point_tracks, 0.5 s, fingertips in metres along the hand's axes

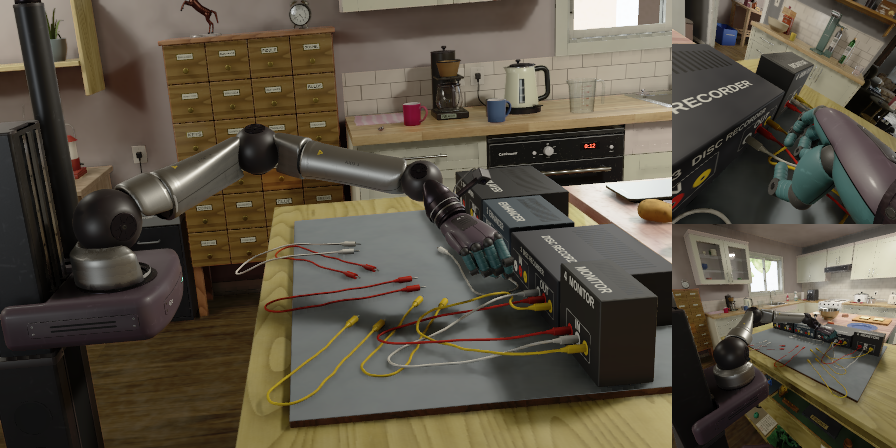R 286 98 1284, 42 90 8, 25 -2 -97, 11, tips 18 29 106, 18 66 108, 7 44 74, -10 40 66, -21 39 59. Base. Camera 547, -8 -96 -28
0: (472.8, 217.0, 1.274)
1: (496.7, 279.5, 1.299)
2: (505.1, 280.4, 1.269)
3 thumb: (0.018, 0.029, 0.106)
4 index: (0.018, 0.066, 0.108)
5 middle: (0.007, 0.044, 0.074)
6 ring: (-0.010, 0.040, 0.066)
7 little: (-0.021, 0.039, 0.059)
base: (0.000, 0.000, 0.000)

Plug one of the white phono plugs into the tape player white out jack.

0: (477.1, 212.0, 1.265)
1: (484.9, 273.4, 1.315)
2: (498.9, 275.8, 1.291)
3 thumb: (0.017, 0.029, 0.106)
5 middle: (0.007, 0.043, 0.074)
